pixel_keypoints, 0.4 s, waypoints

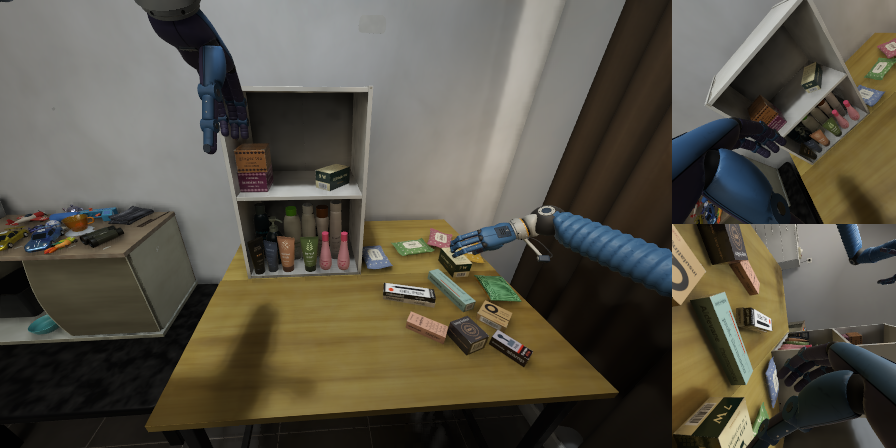R 436 96 832, -37 45 81, -92 -3 -40, 83, tips 15 -7 141, 23 91 143, 6 90 142, -11 91 138. L -165 -131 376, -1 89 46, 7 46 -89, 116, tips 15 27 139, 23 -111 142, 6 -111 142, -10 -112 137. Camera 575, 1 -89 -46

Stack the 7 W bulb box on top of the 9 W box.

R666524509644545510622546505t500499500i500501500m500500500r500500500 L373225499374381499403361499
